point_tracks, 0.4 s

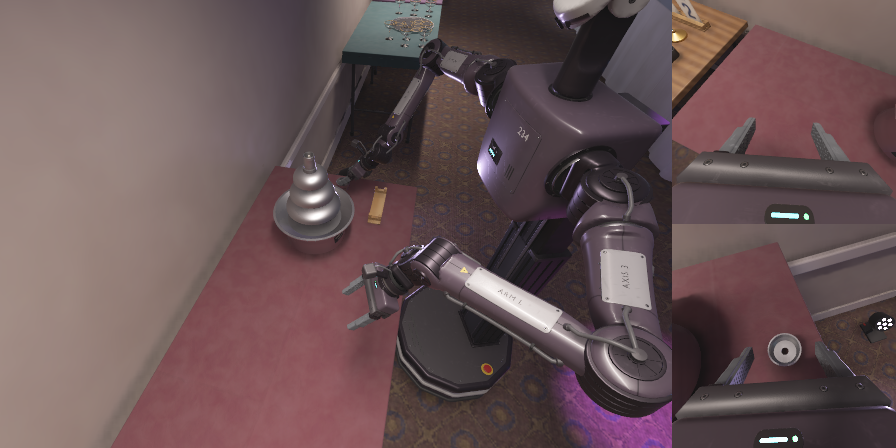R 45 -201 1390, -58 28 77, 46 -66 59, 88. L 35 199 793, -66 55 52, -11 -75 66, 80. Base. Camera 984, -2 -66 -75
0: (364.3, 162.8, 1.298)
1: (339.9, 182.6, 1.358)
2: (351.3, 167.6, 1.422)
10: (386.9, 283.7, 0.731)
11: (347.0, 288.3, 0.826)
12: (352.9, 326.8, 0.760)
base: (0.000, 0.000, 0.000)

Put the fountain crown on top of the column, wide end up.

0: (362.5, 165.8, 1.312)
1: (339.2, 184.4, 1.376)
2: (349.2, 170.9, 1.432)
10: (386.8, 283.8, 0.731)
11: (346.9, 288.4, 0.826)
12: (352.8, 326.9, 0.760)
